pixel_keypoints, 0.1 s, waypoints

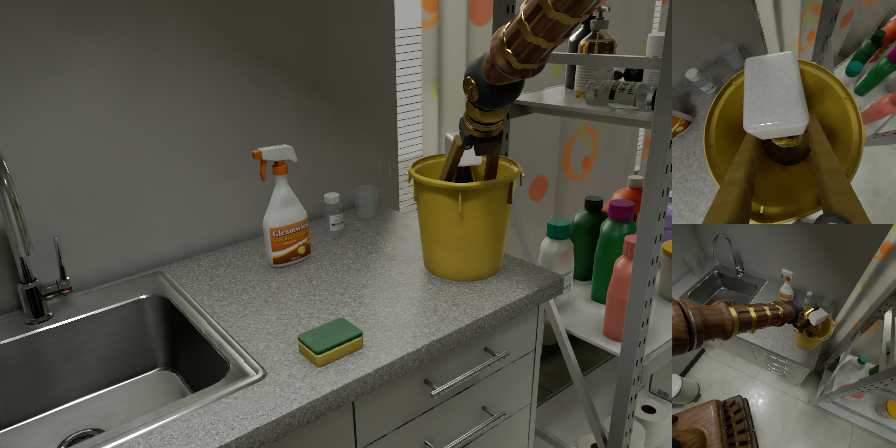R 263 -57 1193, 3 55 84, 100 -7 1, 67. Camera 553, -6 -93 -37

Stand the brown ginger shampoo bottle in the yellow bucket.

R635411503606468503644464502
